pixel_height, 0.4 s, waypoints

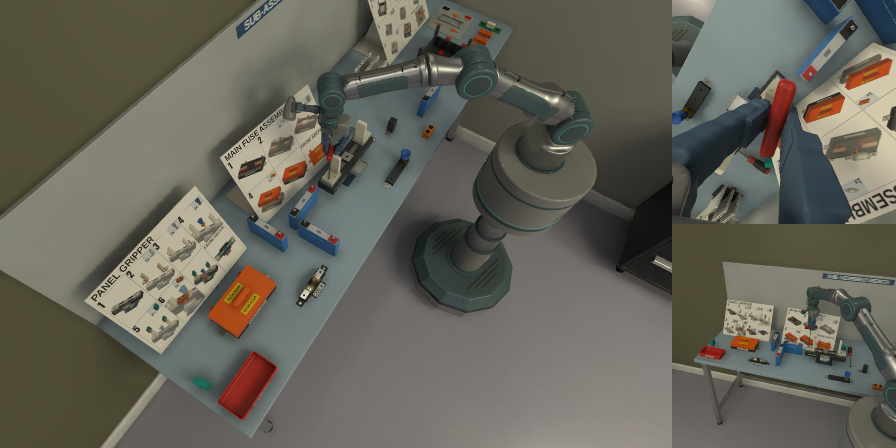R 35 1072 842, 1 100 0, -99 1 12, 17. Base. Camera 1334, 5 88 47, 100 -6 0

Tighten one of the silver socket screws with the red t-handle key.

R327150256500504500483 B500500500
